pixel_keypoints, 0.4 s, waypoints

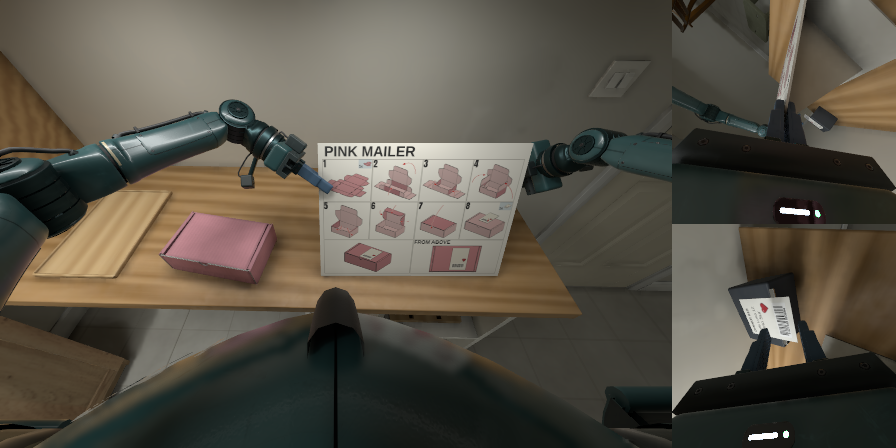R 440 -117 651, -17 11 98, 24 97 -6, 39. L -21 -78 509, 81 55 21, 1 -36 93, 3. Base. Head 0 50. Camera 531, 0 -64 -76

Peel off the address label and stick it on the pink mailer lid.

R697412551654422541658445543 L440390504489441507489445496 B500500500 E501499
